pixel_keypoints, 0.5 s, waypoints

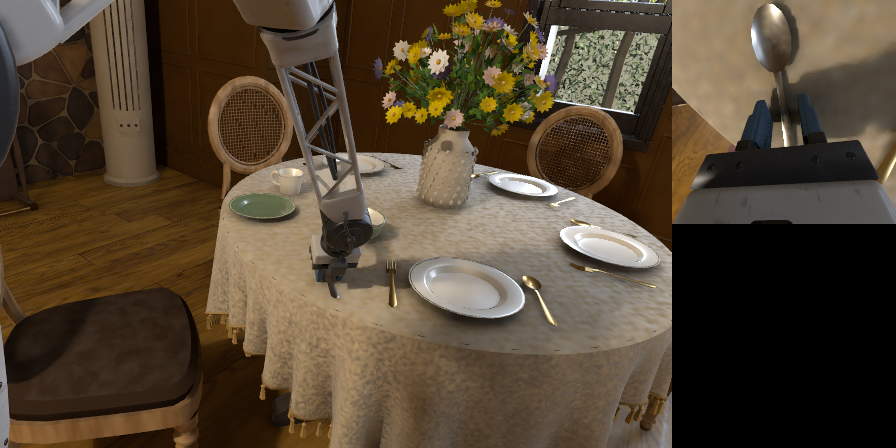R -17 104 1035, -18 61 77, 97 -2 25, 34. Camera 537, 9 -91 -41

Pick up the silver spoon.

R502523502487571506495570498
